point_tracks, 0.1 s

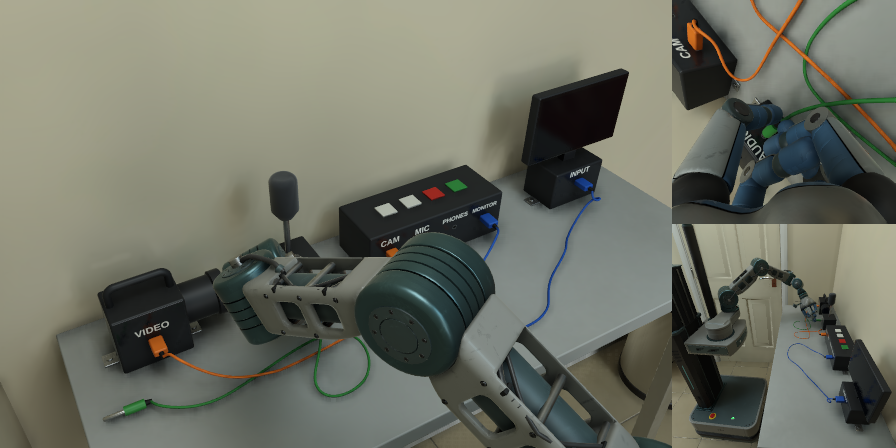R -39 125 1051, 19 25 95, -88 47 5, 0, tips 0 -15 158, -15 0 129, 0 3 152, 22 0 96. Base. Camera 785, -2 -80 -60
0: (290.3, 292.4, 0.937)
1: (315.5, 300.9, 1.051)
2: (304.2, 307.0, 1.052)
3: (0.000, -0.015, 0.158)
4: (-0.015, 0.000, 0.129)
5: (0.000, 0.003, 0.152)
6: (0.022, 0.000, 0.096)
base: (0.000, 0.000, 0.000)

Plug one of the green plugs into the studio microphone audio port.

0: (289.1, 290.2, 0.942)
1: (314.3, 298.8, 1.056)
2: (303.0, 304.8, 1.057)
3: (0.000, -0.003, 0.152)
4: (-0.018, 0.000, 0.127)
5: (0.000, -0.009, 0.144)
6: (0.023, 0.000, 0.098)
